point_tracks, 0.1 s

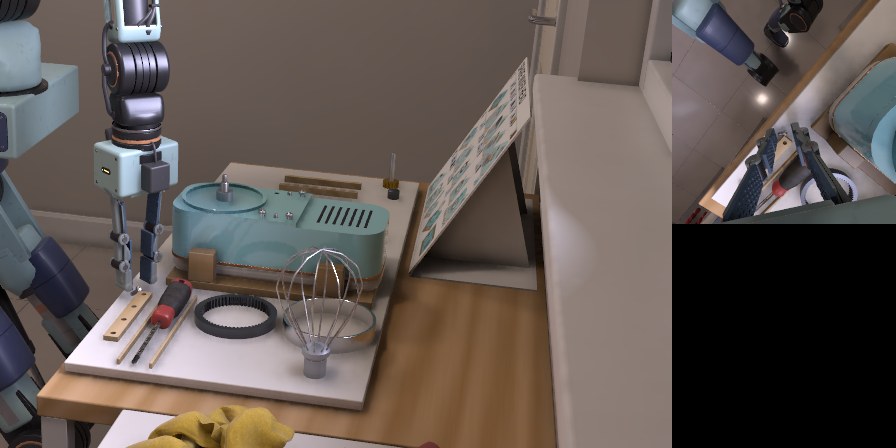R -271 63 1471, -7 93 36, 69 -22 69, 27. Base. Camera 1366, 6 -93 -35
0: (135.5, 186.1, 1.427)
1: (120.9, 273.8, 1.454)
2: (149.5, 265.1, 1.487)
base: (0.000, 0.000, 0.000)

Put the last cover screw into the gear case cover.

0: (134.1, 191.6, 1.430)
1: (119.6, 279.0, 1.457)
2: (148.1, 270.2, 1.490)
